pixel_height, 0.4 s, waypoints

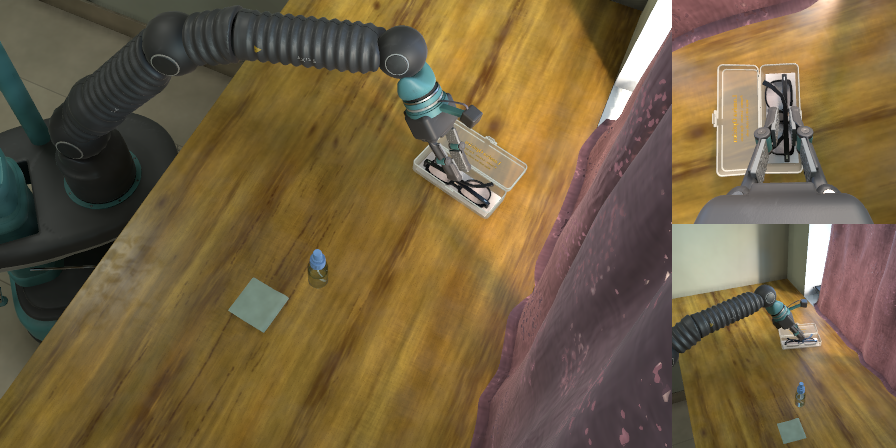R 216 1045 698, 46 81 -37, -65 2 -76, 13. Camera 1098, 1 87 49, 100 -1 0

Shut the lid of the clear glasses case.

R468127083500500500500
